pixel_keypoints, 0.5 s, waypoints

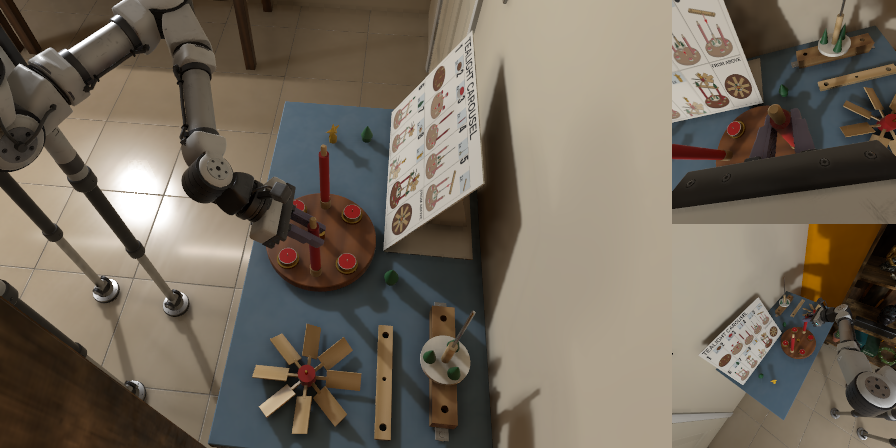R -35 19 903, 76 41 50, -10 83 -54, 20. Base. Camera 940, 0 -54 -84

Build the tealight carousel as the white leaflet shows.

R425472501481496506478534496 B500500500
